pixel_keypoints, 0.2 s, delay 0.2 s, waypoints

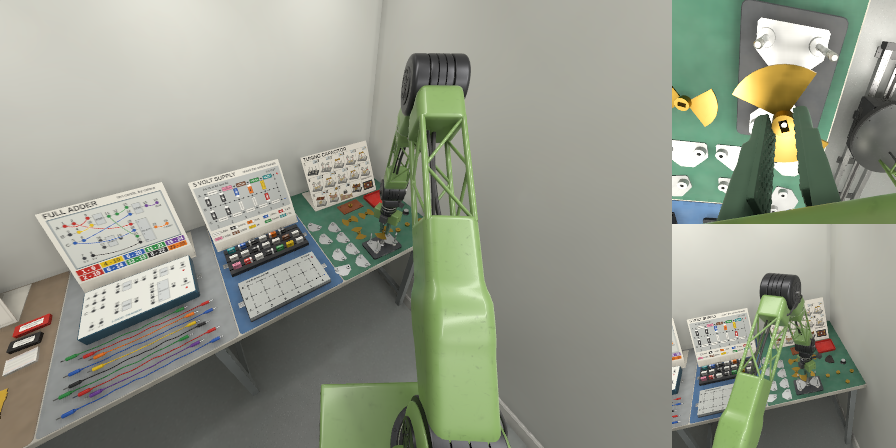R 223 40 1153, 0 72 69, 79 42 -44, 17. Base. Head -1 44. Camera 919, 0 -72 -69

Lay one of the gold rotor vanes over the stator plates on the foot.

R550486509544513506548516511 B500500500 E499500
